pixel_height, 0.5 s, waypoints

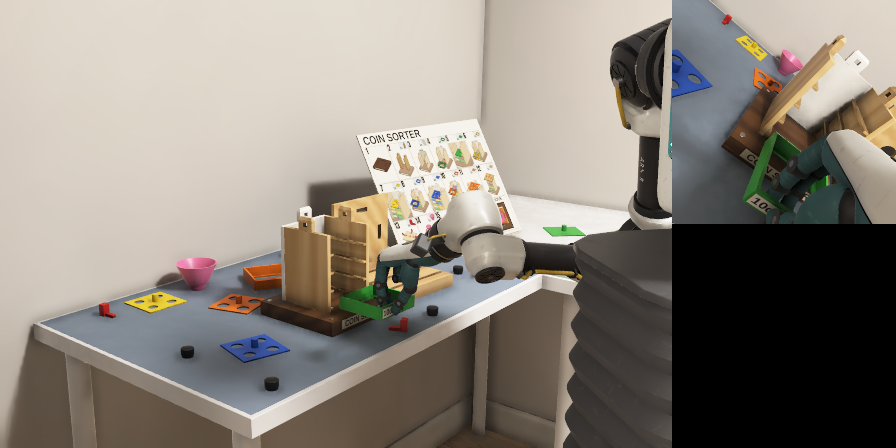R 90 461 1288, -15 97 17, -73 -23 65, 0, tips 15 39 124, 24 53 125, 7 54 125, -10 43 56, -22 42 51. Base. Camera 516, 0 24 97, 100 1 0

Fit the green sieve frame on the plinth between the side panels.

R365298053500500499500t501511496i499495498m499493497r500499500l501500500 B500500500
